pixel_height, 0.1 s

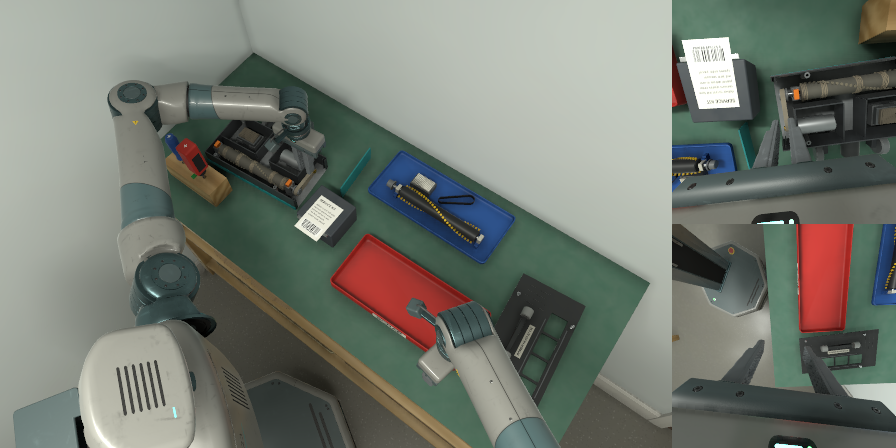R 137 1031 200, 0 100 0, 76 0 65, 72. L -165 1200 770, 0 100 0, -84 0 54, 16. Base. Camera 1297, -6 89 44, 100 7 0

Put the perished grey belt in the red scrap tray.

R443363266 L304166094500500500500 B500500500
